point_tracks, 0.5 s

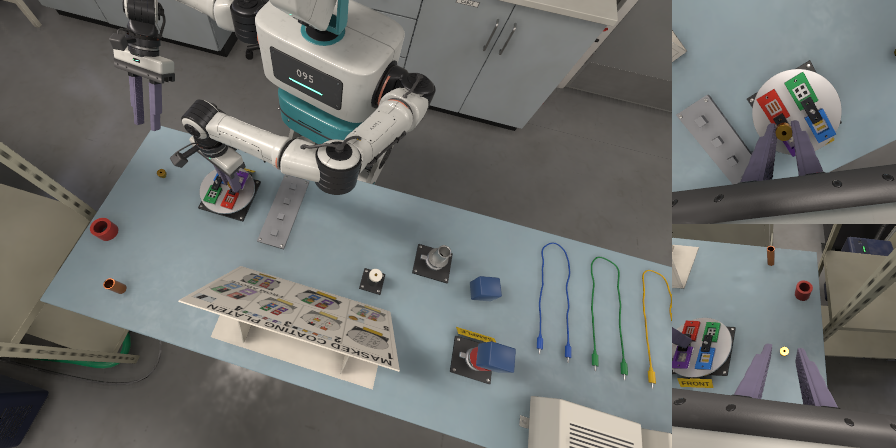R -487 -262 879, -25 81 53, -93 -35 11, 38. L -287 -112 937, -4 40 92, -78 -59 22, 23. Base. Camera 910, 4 -40 -92
0: (144.1, 72.7, 0.816)
1: (156.1, 124.9, 0.875)
2: (136.8, 117.8, 0.882)
10: (219.1, 157.2, 0.828)
11: (225.3, 178.0, 0.942)
12: (236.5, 186.8, 0.933)
base: (0.000, 0.000, 0.000)

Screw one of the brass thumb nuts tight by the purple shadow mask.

0: (144.1, 72.8, 0.816)
1: (156.1, 125.0, 0.875)
2: (136.8, 117.9, 0.882)
10: (219.4, 157.7, 0.828)
11: (232.0, 179.7, 0.942)
12: (230.2, 185.9, 0.934)
